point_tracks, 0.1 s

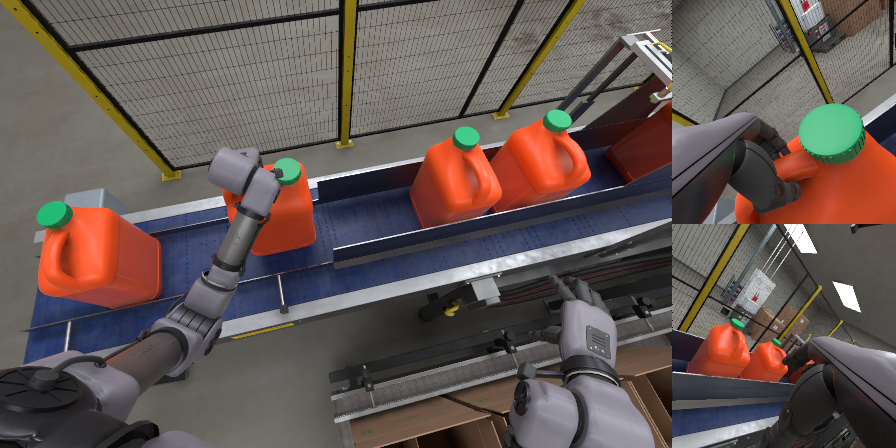R 402 161 557, 19 2 98, 39 -92 -6, 96, tips 15 -12 123, 26 105 124, 5 106 125, -16 106 122, -40 102 103. L -202 -117 769, 0 40 92, 20 90 -39, 32, tips 15 -22 124, 23 -71 126, 5 -68 125, -12 -66 122, -32 -65 109. Base. Head 26 66. Camera 1497, 0 -41 -91
0: (587.6, 329.0, 0.440)
1: (532.7, 334.7, 0.561)
2: (559.1, 280.0, 0.554)
3: (0.015, -0.012, 0.123)
4: (0.026, 0.105, 0.124)
5: (0.005, 0.106, 0.125)
6: (-0.016, 0.106, 0.122)
7: (-0.040, 0.102, 0.103)
10: (245.4, 149.8, 0.659)
11: (259.2, 187.1, 0.759)
12: (257.2, 170.4, 0.780)
13: (0.015, -0.022, 0.124)
14: (0.023, -0.071, 0.126)
15: (0.005, -0.068, 0.125)
16: (-0.012, -0.066, 0.122)
17: (-0.032, -0.065, 0.109)
base: (0.000, 0.000, 0.000)
head: (0.450, 1.151)

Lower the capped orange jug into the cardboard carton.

0: (587.3, 328.9, 0.440)
1: (532.5, 334.7, 0.561)
2: (558.9, 280.0, 0.554)
10: (240.9, 139.7, 0.628)
11: (255.6, 177.5, 0.731)
12: (254.2, 165.2, 0.746)
13: (0.019, -0.063, 0.107)
14: (0.021, -0.047, 0.118)
15: (0.005, -0.058, 0.121)
16: (-0.012, -0.060, 0.120)
17: (-0.033, -0.063, 0.109)
